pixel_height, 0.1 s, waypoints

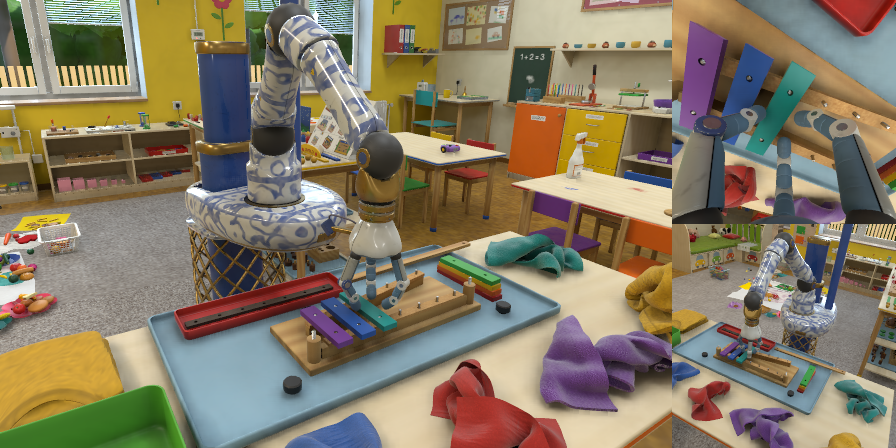R 67 399 723, -1 100 0, 85 1 52, 37, tips 0 -32 147, 18 12 147, -23 13 146. Base. Camera 466, 0 34 94, 100 -1 0

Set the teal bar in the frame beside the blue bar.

R373289082500499499502t500501499i504502500m501500500 B501501500
